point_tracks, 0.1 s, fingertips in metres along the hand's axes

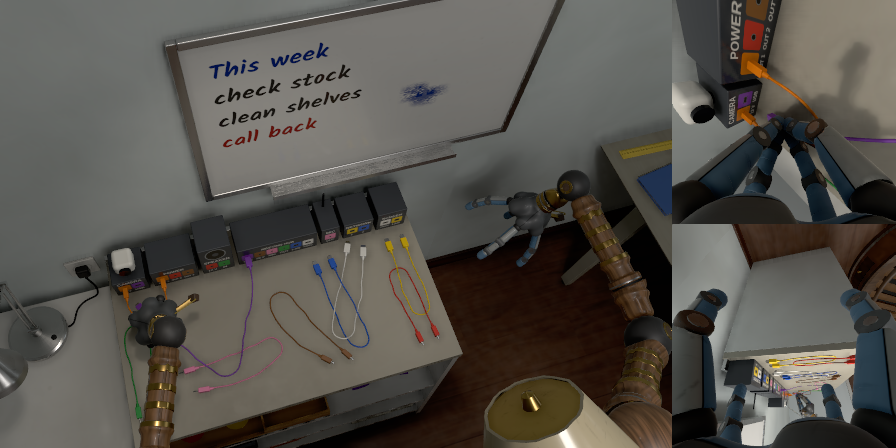R 461 28 1892, -53 45 72, -51 50 -70, 195, tips 0 -110 179, 109 0 179, 0 109 179, -109 0 179. L -507 246 1778, -42 -3 91, 89 20 41, 0, tips 0 9 180, 11 0 184, -1 -9 183, -13 -1 180. Base. Camera 1755, 4 -47 -88
0: (526.0, 213.7, 1.806)
1: (507.2, 214.3, 1.967)
2: (481.9, 252.9, 1.816)
3 thumb: (0.000, -0.110, 0.179)
4 index: (0.109, 0.000, 0.179)
5 middle: (0.000, 0.109, 0.179)
6 ring: (-0.109, 0.000, 0.179)
10: (155.4, 321.1, 1.669)
11: (151.7, 314.4, 1.783)
12: (144.3, 313.4, 1.774)
13 thumb: (0.000, 0.009, 0.180)
14 index: (0.011, 0.000, 0.184)
15 middle: (-0.001, -0.009, 0.183)
16 ring: (-0.013, -0.001, 0.180)
base: (0.000, 0.000, 0.000)

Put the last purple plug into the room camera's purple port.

0: (525.8, 213.7, 1.806)
1: (507.1, 214.4, 1.967)
2: (481.8, 252.9, 1.817)
10: (155.5, 320.4, 1.658)
11: (151.9, 313.9, 1.771)
12: (144.4, 312.8, 1.763)
13 thumb: (0.000, 0.002, 0.177)
14 index: (-0.005, 0.000, 0.177)
15 middle: (0.000, 0.003, 0.176)
16 ring: (-0.002, 0.000, 0.175)
